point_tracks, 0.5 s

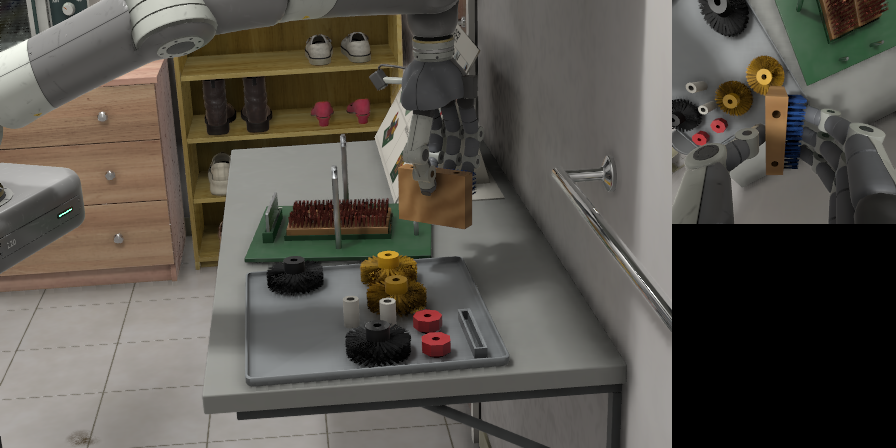R 151 -75 1662, 7 93 36, 53 -33 78, 40, tips 0 -32 175, 30 31 178, 0 31 178, -30 31 178. Camera 690, -5 -94 -35
0: (434.2, 93.5, 1.619)
1: (427.5, 178.4, 1.638)
2: (446.3, 166.3, 1.685)
3: (0.000, -0.032, 0.175)
4: (0.030, 0.031, 0.178)
5: (0.000, 0.031, 0.178)
6: (-0.030, 0.031, 0.178)

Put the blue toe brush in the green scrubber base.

0: (429.3, 79.4, 1.643)
1: (429.6, 162.1, 1.665)
2: (433.0, 152.9, 1.707)
3: (0.000, -0.006, 0.165)
4: (0.030, 0.015, 0.174)
5: (0.000, 0.015, 0.174)
6: (-0.030, 0.015, 0.174)
